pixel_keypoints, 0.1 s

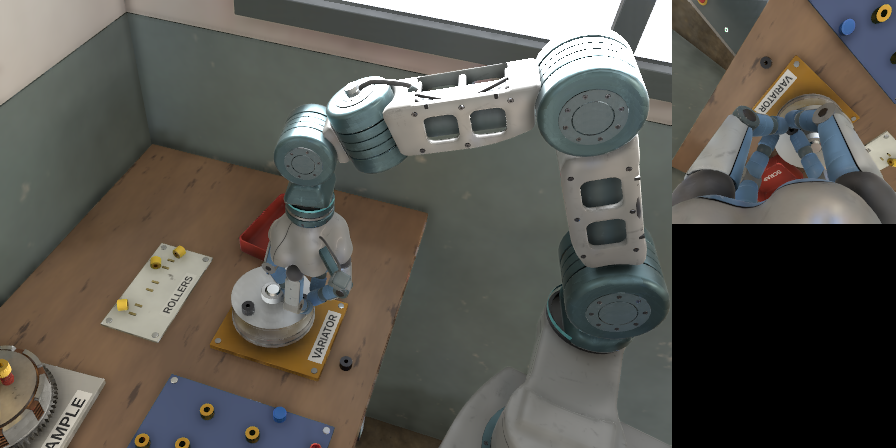R -36 101 871, -3 73 69, -92 -28 26, 12, tips 0 -5 151, 15 0 156, 0 25 159, -23 0 160. Camera 764, 5 -72 -69

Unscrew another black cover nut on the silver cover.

R467516503472606509458607497t500503498i480500488m500470486r529500484
